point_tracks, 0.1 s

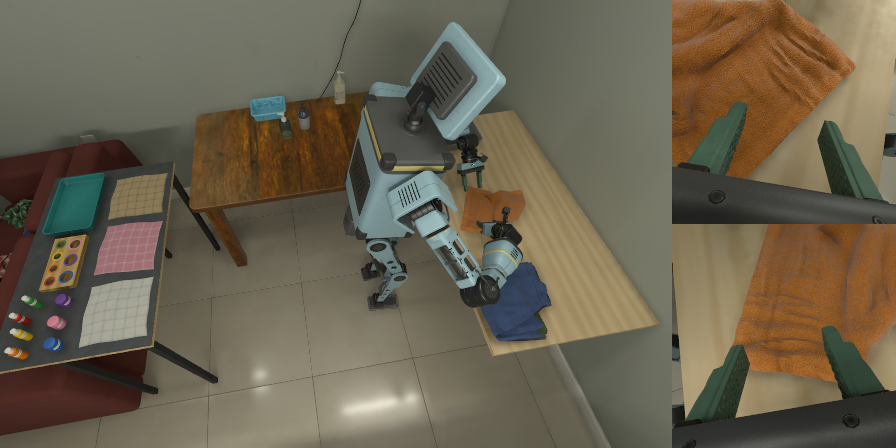R 659 -5 1540, 1 -24 97, 100 -5 -2, 61. L 635 -171 1636, 21 94 26, -96 25 -13, 59. Base. Camera 2207, -4 -55 -83
0: (497.8, 228.9, 1.423)
1: (476.5, 222.3, 1.541)
2: (495.2, 221.3, 1.539)
10: (468.8, 160.7, 1.605)
11: (464.0, 188.3, 1.630)
12: (479.5, 184.2, 1.641)
base: (0.000, 0.000, 0.000)

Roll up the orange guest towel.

0: (494.5, 228.7, 1.426)
1: (474.6, 221.3, 1.544)
2: (493.5, 221.3, 1.539)
10: (470.7, 158.2, 1.618)
11: (463.7, 185.4, 1.642)
12: (480.6, 182.7, 1.649)
